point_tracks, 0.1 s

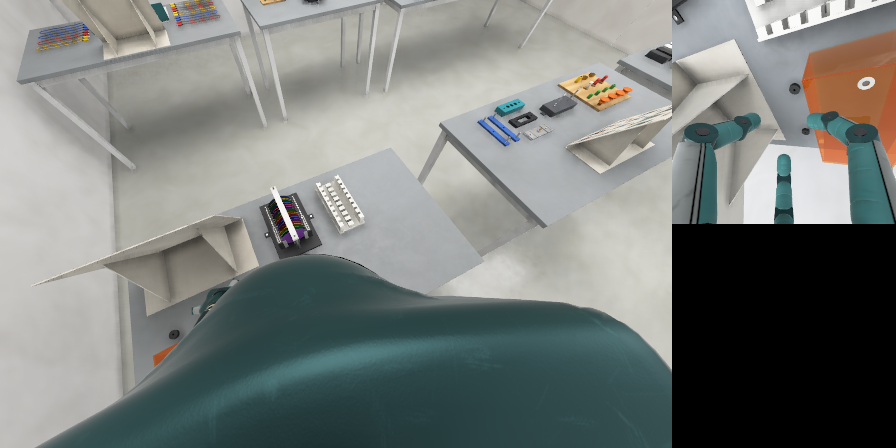R -325 231 643, -43 26 86, -32 85 -41, 62, tips 0 -40 152, 34 20 153, -34 20 153. Base. Camera 1675, 0 -46 -89
0: (221.6, 306.1, 0.540)
1: (229.2, 289.5, 0.660)
2: (214.1, 318.3, 0.626)
3: (0.000, -0.040, 0.152)
4: (0.034, 0.020, 0.153)
5: (-0.034, 0.020, 0.153)
base: (0.000, 0.000, 0.000)

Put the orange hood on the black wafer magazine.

0: (206.5, 315.4, 0.522)
1: (217.3, 299.7, 0.643)
2: (212.5, 331.6, 0.613)
4: (0.034, 0.019, 0.153)
